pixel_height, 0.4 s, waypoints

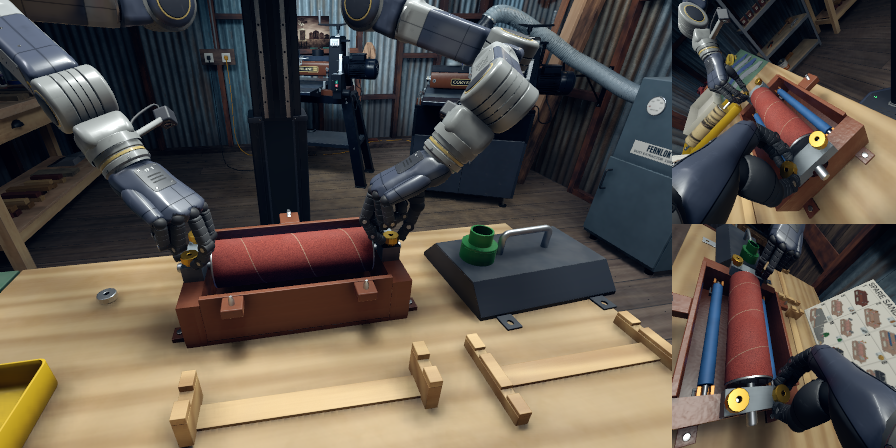R -209 281 420, -1 100 0, 92 0 -40, 18, tips 12 30 124, 24 62 125, 6 64 126, -10 43 56, -22 41 51. L 87 278 474, 0 100 0, 100 0 -2, 17, tips 19 -31 124, 24 -63 125, 6 -63 125, -10 -43 56, -22 -41 51. Base. Camera 397, 0 48 88, 100 0 0

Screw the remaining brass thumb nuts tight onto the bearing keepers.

R189254115500545500485t507518495i498491497m500490496r500500500l500500500 L390233119500545499485t495483495i499509497m500507497r500500500l500500500 B500500500
